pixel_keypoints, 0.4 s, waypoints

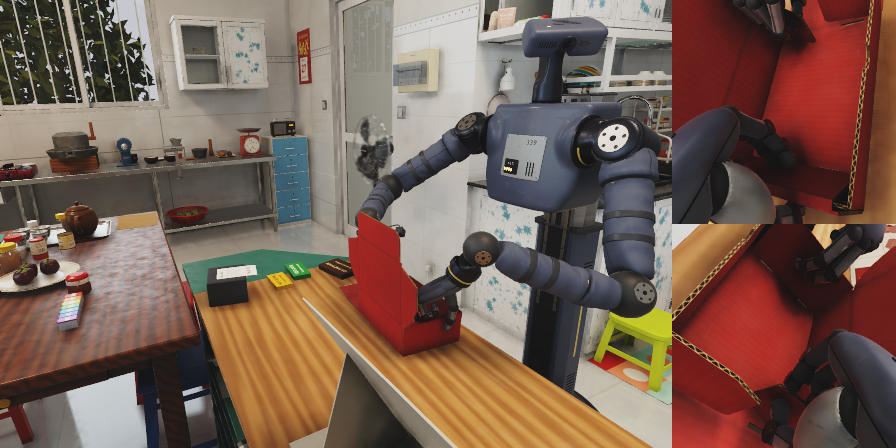R 111 203 1121, -13 97 22, 32 25 -91, 0, tips 22 38 106, 19 52 109, 6 46 61, -10 43 56, -22 42 50. L 234 232 953, 11 96 25, 87 3 -50, 30, tips 13 -26 123, 23 -67 123, 6 -75 124, -10 -43 58, -22 -41 52. Base. Camera 1299, -3 -96 -29

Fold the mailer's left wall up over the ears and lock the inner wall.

R547555504539614505542619505t499521487i506480483m500499502r500499500l500500501 L595578499607655496584646504t499499500i500499500m500498500r500500501l501500501 B500500500
